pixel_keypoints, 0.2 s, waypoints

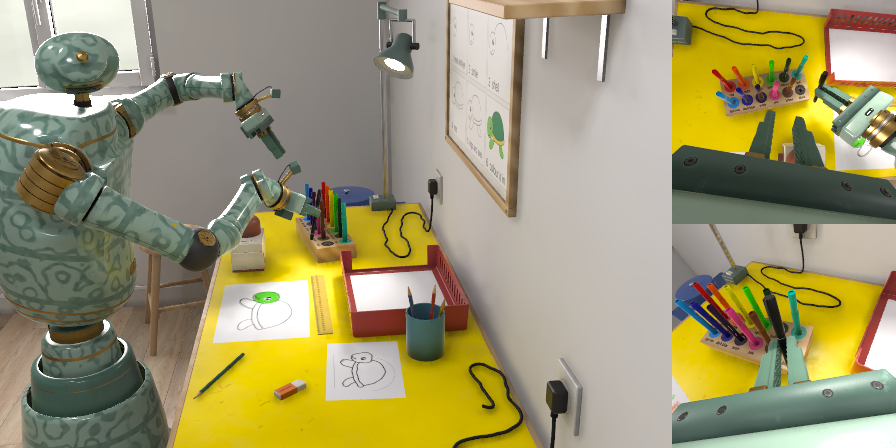R -59 -32 1896, 63 27 72, 69 22 -69, 9. L -153 -192 1947, 57 79 22, -14 36 -92, 23. Base. Camera 769, -4 -94 -35

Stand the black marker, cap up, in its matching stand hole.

R449474509480482507484484510 L416337500 B500500500
